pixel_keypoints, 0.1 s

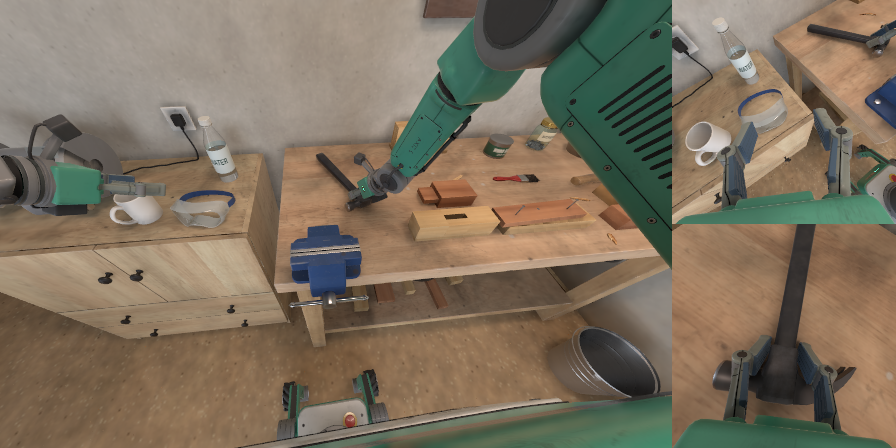R 68 -98 717, -34 9 94, 86 -37 35, 33. L -375 -75 436, 26 -13 96, 95 23 -23, 69. Base. Camera 986, 0 -65 -76

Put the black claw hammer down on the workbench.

R539438497517454506523451489 L218436498 B500500500
